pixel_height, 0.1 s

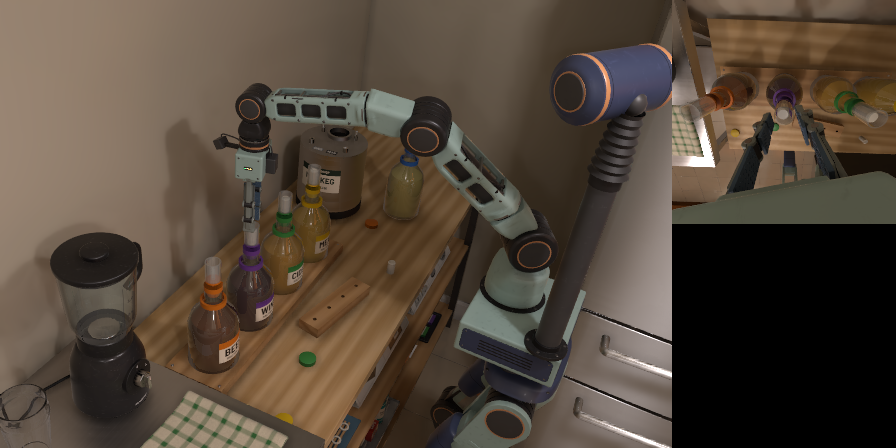R -108 894 1313, 0 100 -1, 14 1 99, 40. Base. Camera 1219, 5 56 82, 100 -9 0

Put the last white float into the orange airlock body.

R252213332 B500500500
